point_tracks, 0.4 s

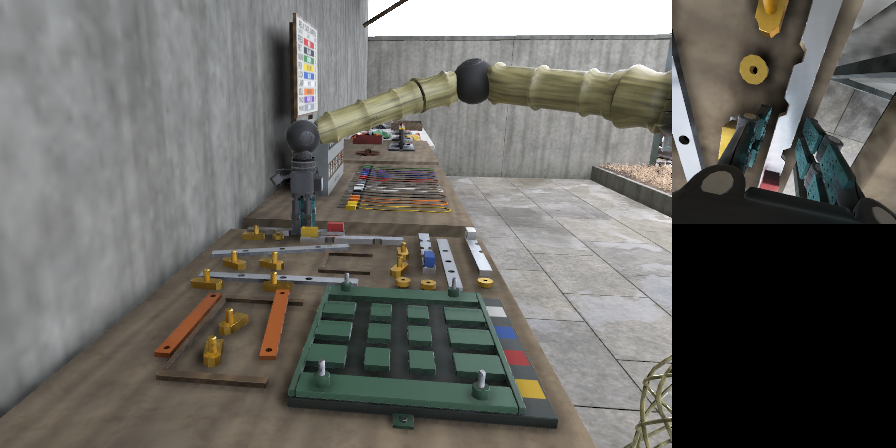R -85 3 1312, -1 97 26, 10 -26 96, 44. Base. Camera 373, 1 -97 -26
0: (302.7, 179.4, 1.281)
1: (301.0, 227.3, 1.282)
2: (305.0, 221.2, 1.343)
base: (0.000, 0.000, 0.000)

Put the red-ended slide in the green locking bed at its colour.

0: (302.6, 179.2, 1.281)
1: (302.2, 225.2, 1.300)
2: (303.7, 222.9, 1.323)
